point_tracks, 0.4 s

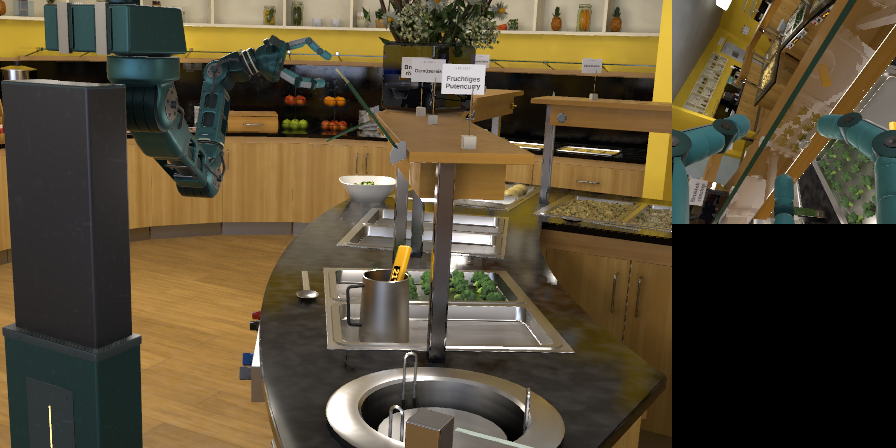R -36 -359 1985, 96 25 8, -26 94 20, 65, tips 0 -41 152, 35 20 152, -36 21 153. Camera 1568, 3 -98 -21
0: (271.0, 58.9, 1.975)
1: (324.6, 54.7, 1.976)
2: (315.2, 89.9, 1.993)
3: (0.000, -0.041, 0.152)
4: (0.035, 0.020, 0.152)
5: (-0.036, 0.021, 0.153)

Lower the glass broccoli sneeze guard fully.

0: (279.3, 62.2, 1.978)
1: (331.8, 61.8, 1.981)
2: (324.4, 89.4, 1.994)
3: (0.000, -0.030, 0.152)
4: (0.026, 0.015, 0.152)
5: (-0.026, 0.015, 0.153)
